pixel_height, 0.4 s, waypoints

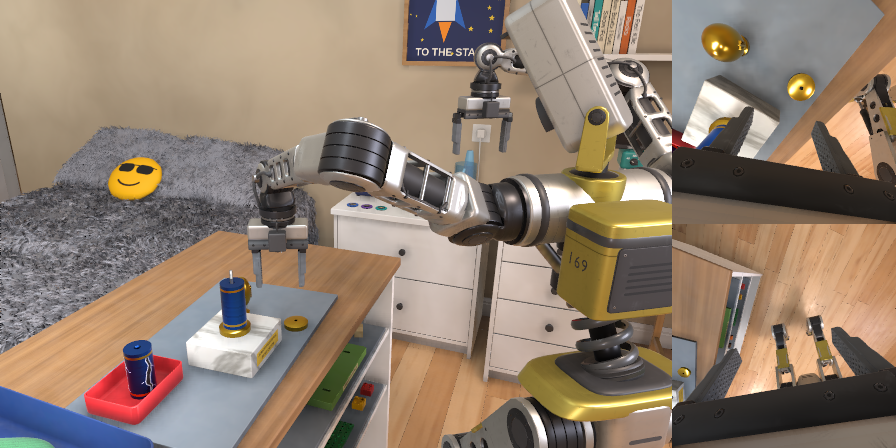R 345 242 1222, 0 100 0, 98 0 21, 110. L -110 440 911, 0 100 0, 100 0 4, 71. Base. Camera 568, 0 34 94, 100 0 0

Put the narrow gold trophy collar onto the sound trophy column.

R479147326 L294312041500500500500 B500500500
